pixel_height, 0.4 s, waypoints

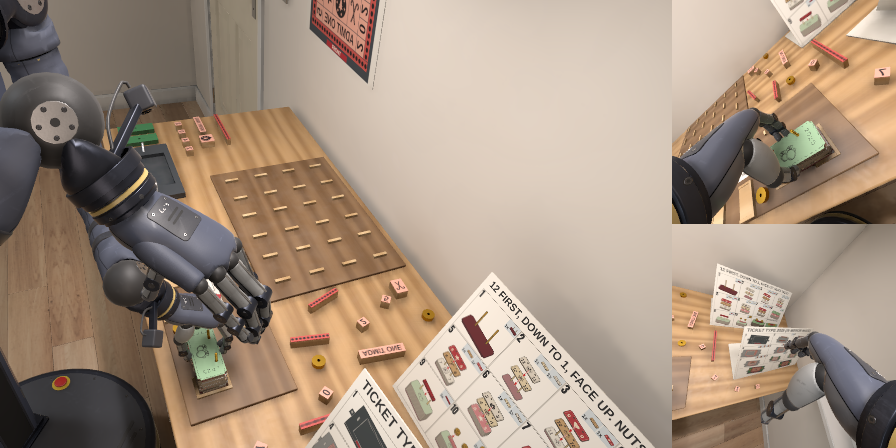R -94 416 363, 0 100 0, 98 0 -18, 96, tips 15 -12 123, 21 106 124, 4 106 125, -13 107 122, -28 104 102. L -163 825 607, 1 100 -1, -92 1 -40, 47, tips 15 -15 124, 23 -77 125, 7 -77 125, -10 -43 56, -22 -41 51. Base. Camera 882, 6 64 77, 100 -10 0

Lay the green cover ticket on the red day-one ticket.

R204302466t500500500 L205348057500500500509t500505500i500495500m500495500r500500500l501501501 B500500500
